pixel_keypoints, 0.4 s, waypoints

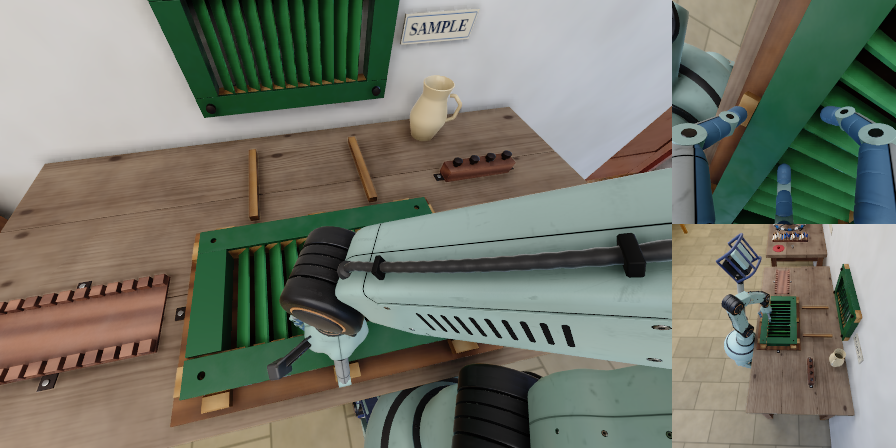R -1 193 431, 1 57 82, -19 -81 56, 93, tips 0 -55 147, 47 27 146, -47 27 147. Base. Head -11 56. Camera 517, 0 -56 -83

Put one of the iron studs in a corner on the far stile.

R497633452506722456493611469t500500500i501500500m500500500
